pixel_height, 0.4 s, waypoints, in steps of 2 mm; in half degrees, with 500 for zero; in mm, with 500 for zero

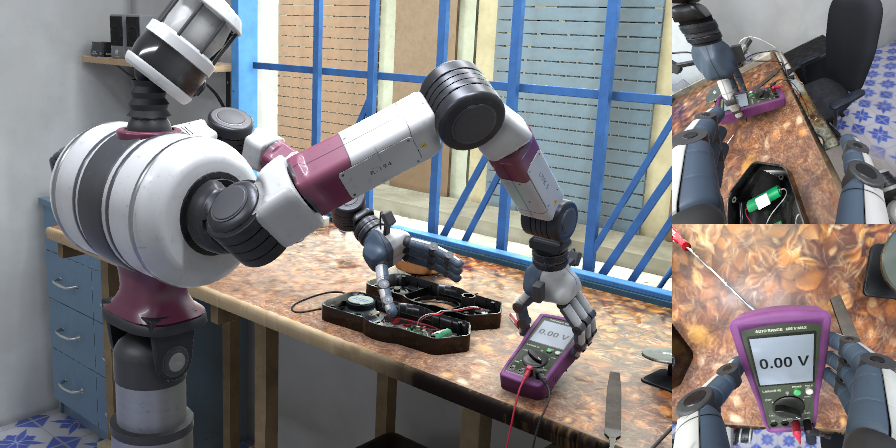R 396 534 1412, 16 96 21, 79 1 -62, 88, tips 0 -53 146, 23 53 148, 0 53 147, -23 52 147. L 170 473 1476, 59 48 -65, -81 40 -43, 126, tips 0 76 145, 23 -74 147, 0 -74 147, -23 -74 147. Camera 1591, 1 23 97, 100 -2 0

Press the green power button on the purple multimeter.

R559342524499500500486t500538494i500482500m500476499r500475499 L422287559500501501500t500500500r500500500
